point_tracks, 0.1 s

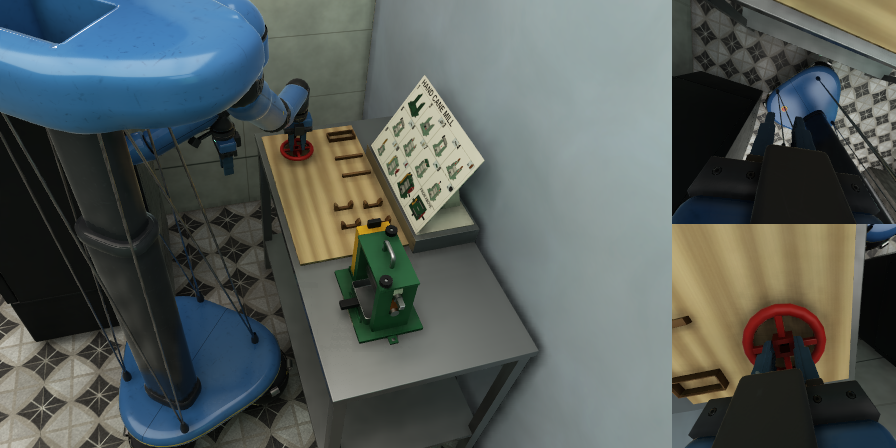R -135 -271 1883, -6 68 73, -97 13 -20, 29. L -327 -171 1632, -6 68 74, 40 69 -60, 26. Base. Camera 1253, 6 -68 -73
0: (296.3, 116.2, 1.795)
1: (302.9, 144.0, 1.888)
2: (289.0, 145.4, 1.878)
10: (222.3, 134.2, 1.544)
11: (228.2, 170.9, 1.618)
12: (223.9, 161.3, 1.646)
base: (0.000, 0.000, 0.000)

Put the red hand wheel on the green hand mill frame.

0: (296.3, 111.1, 1.780)
1: (298.9, 139.7, 1.870)
2: (293.1, 140.3, 1.866)
10: (222.2, 134.3, 1.543)
11: (228.2, 171.0, 1.618)
12: (223.8, 161.3, 1.646)
